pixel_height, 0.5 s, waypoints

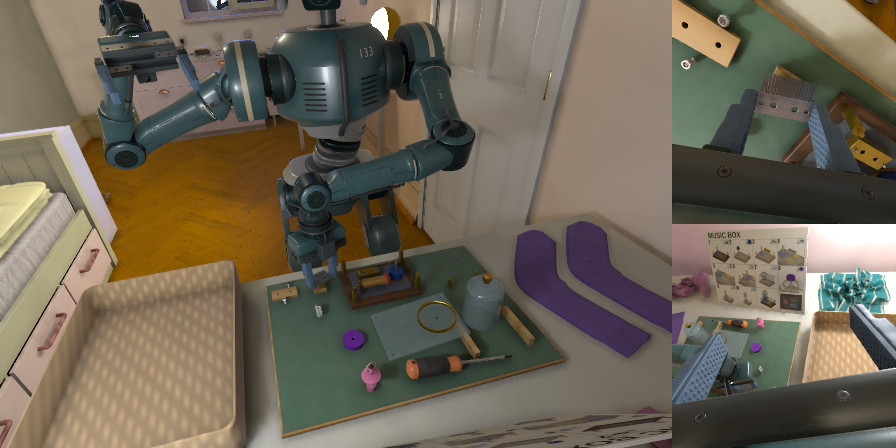R -297 124 619, 47 43 -77, -85 -1 -52, 110. L -68 540 622, 0 100 -1, 84 1 54, 47. Base. Camera 590, -4 55 84, 100 7 0

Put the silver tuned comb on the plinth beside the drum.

L324264080501436500494
